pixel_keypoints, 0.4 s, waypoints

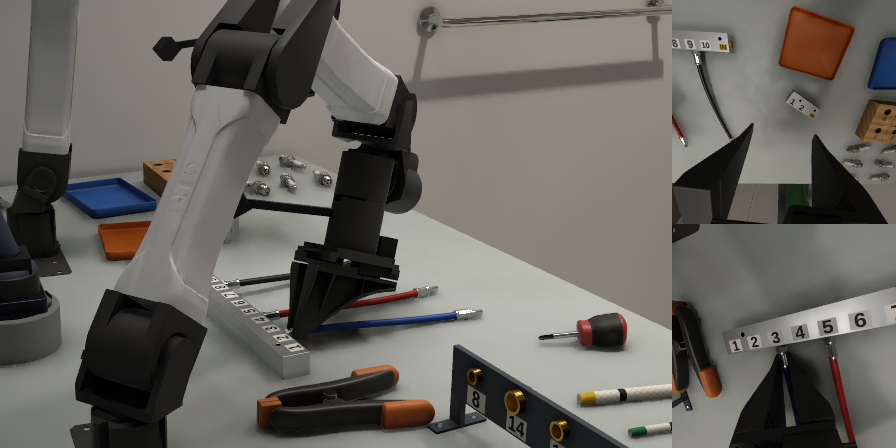R -42 108 1180, -20 98 -3, -44 -6 90, 11. L -136 -119 1450, -3 95 31, -34 -30 89, 75. Camera 1278, 2 -95 -30

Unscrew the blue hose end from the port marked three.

R477485507463652504455650496 L395224500
